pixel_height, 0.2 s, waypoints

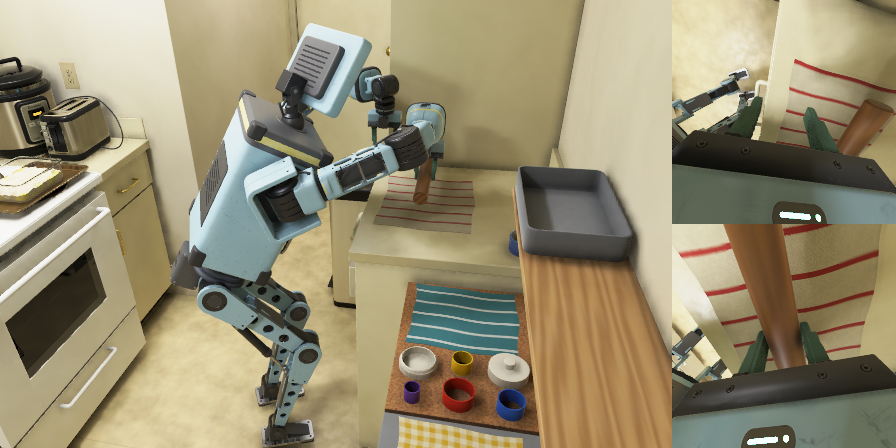R 265 768 1614, 0 100 -1, 98 0 -22, 43. L 145 725 1784, 0 100 0, 97 0 -23, 58. Base. Camera 867, -2 50 86, 100 4 0

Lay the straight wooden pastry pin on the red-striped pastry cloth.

R422190042500500500490 L384144142499498500500 B500500500
